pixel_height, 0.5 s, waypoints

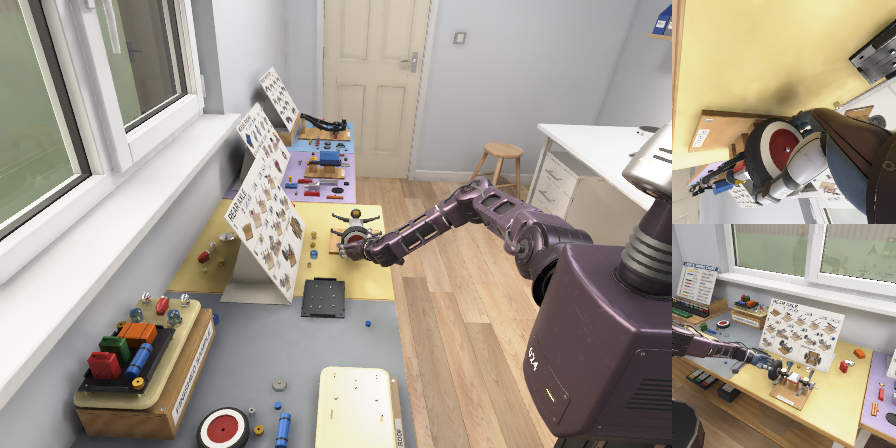R 88 663 1039, 0 1 100, -71 71 0, 81, tips 12 -8 104, 18 95 100, 4 94 102, -11 90 102, -24 89 85. Base. Camera 734, 2 50 86, 100 -3 0

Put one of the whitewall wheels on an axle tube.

R357239071t500501500i500500500m500500500r500501500l500500500
